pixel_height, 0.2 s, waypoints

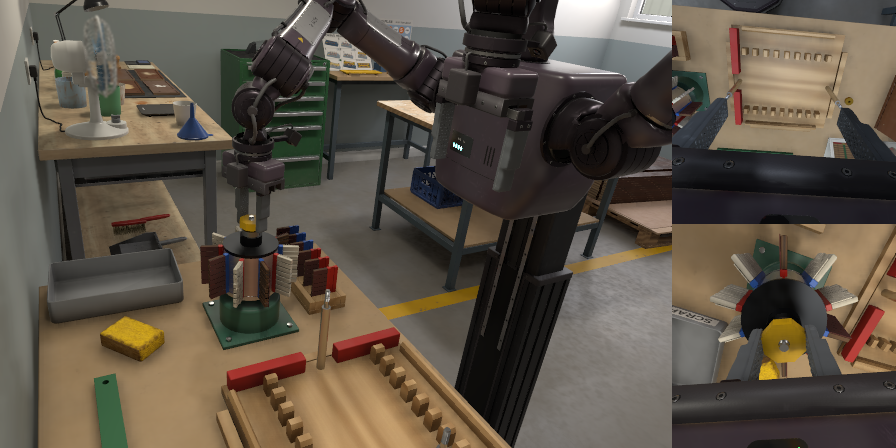R -117 394 821, 0 100 0, 77 0 -64, 40. L 183 185 599, 0 100 0, 46 0 -89, 110. Base. Camera 609, 4 43 90, 100 -9 0

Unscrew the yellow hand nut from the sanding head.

R251220215500456500461 L468163424500500500500 B500500500
